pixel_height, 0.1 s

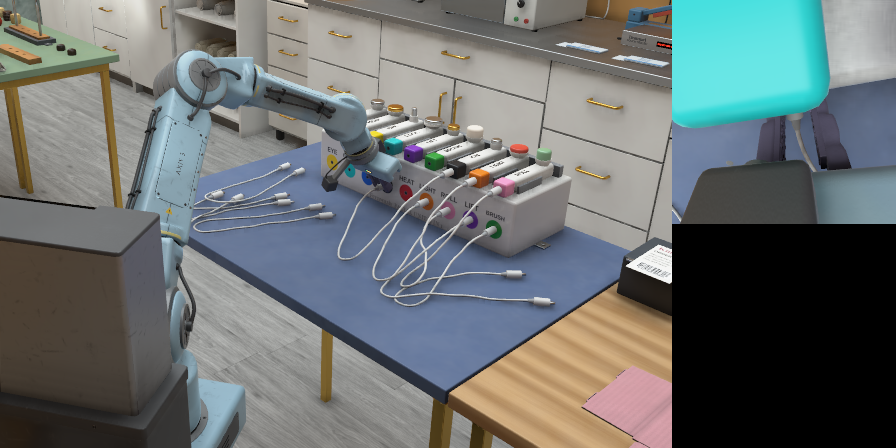R 102 649 1530, 39 84 37, 69 0 -73, 19. Camera 706, 1 44 90, 100 -2 0

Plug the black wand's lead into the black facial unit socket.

R372175072500500500500
